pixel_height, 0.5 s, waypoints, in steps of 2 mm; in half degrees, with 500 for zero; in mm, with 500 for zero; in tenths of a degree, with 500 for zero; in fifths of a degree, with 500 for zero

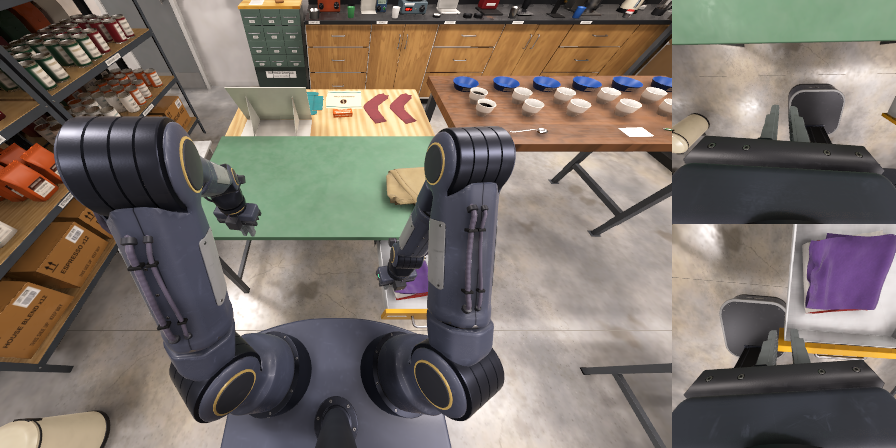R 183 749 267, 0 100 0, 99 0 17, 18. L -277 598 387, 0 100 0, 99 0 -11, 14. Base. Head 0 55. Camera 1590, 0 82 57, 100 0 0

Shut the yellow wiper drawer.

R388284421 L247231496 B500500500
